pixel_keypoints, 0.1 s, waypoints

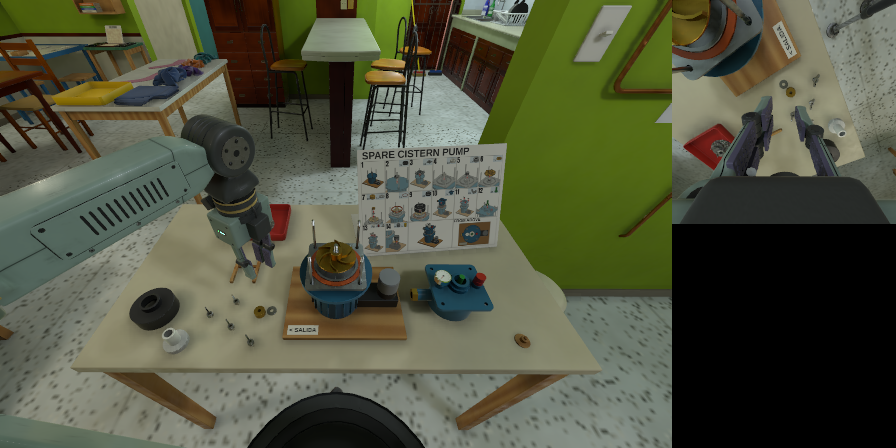R -155 77 510, 0 73 68, -51 58 -63, 29. Base. Head 0 43. Camera 594, 0 -73 -68

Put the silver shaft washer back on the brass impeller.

R410513556428559554419591541 B500499500
